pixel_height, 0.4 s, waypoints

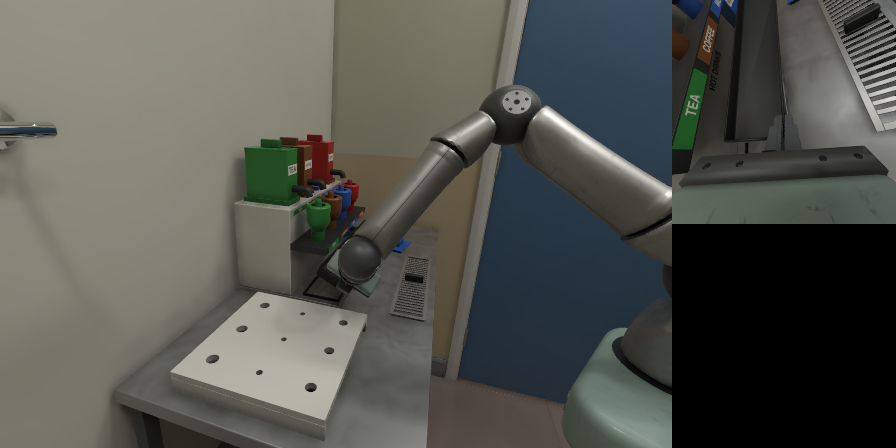R 47 381 705, -2 63 77, 85 42 -33, 2. Base. Camera 437, 1 31 95, 100 -3 0

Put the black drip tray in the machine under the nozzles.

R340284050500497503498
